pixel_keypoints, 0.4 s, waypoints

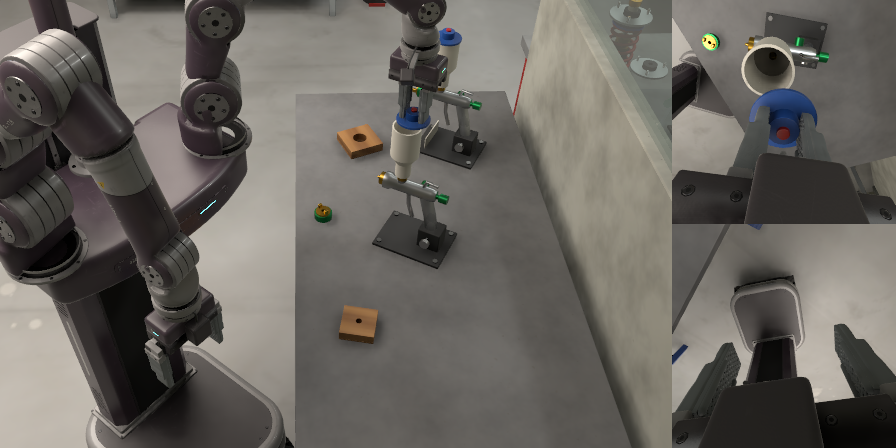R -227 204 1115, -1 71 71, -62 55 -56, 94. L 149 -212 1361, 0 72 70, 87 34 -35, 29. Base. Camera 1179, 1 -71 -71

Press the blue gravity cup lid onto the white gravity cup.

R344621500381659500327730500 L576250531580333533561326528 B500500500
